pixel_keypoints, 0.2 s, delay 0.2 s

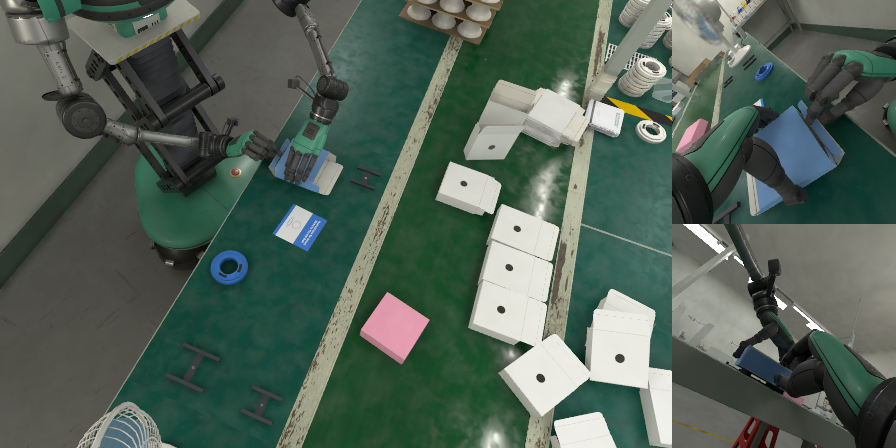R -160 -186 1267, 87 47 11, 32 -38 -87, 1, tips 15 36 124, 16 59 126, 6 44 74, -10 40 66, -21 39 59. L -96 -167 1262, -13 54 83, 47 -71 53, 96, tips 14 18 119, 20 -110 122, 4 -108 124, -13 -109 120, -28 -103 103. Base. Camera 1039, 6 -50 -86

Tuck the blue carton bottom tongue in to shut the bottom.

R404363493443396489443392495t500501500i500493499m500500501r500500501l500500500 L467362502474389502453429503t501498501i500506502m500502500r500500500l500499500 B500500500
